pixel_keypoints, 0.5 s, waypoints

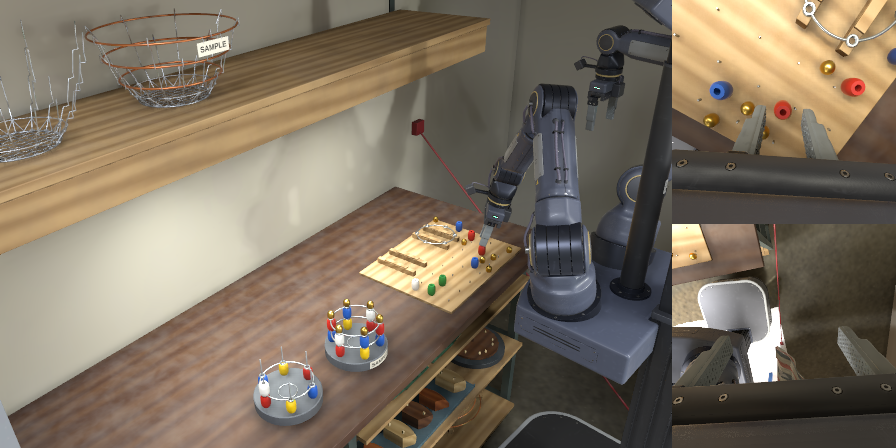R 749 -294 1733, 5 87 48, 73 -36 59, 110. L 435 41 1800, -19 83 53, 23 -48 84, 36. Base. Camera 993, -4 -87 -48

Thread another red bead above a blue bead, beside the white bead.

R768282500750353500772335500 L658484509 B500500500
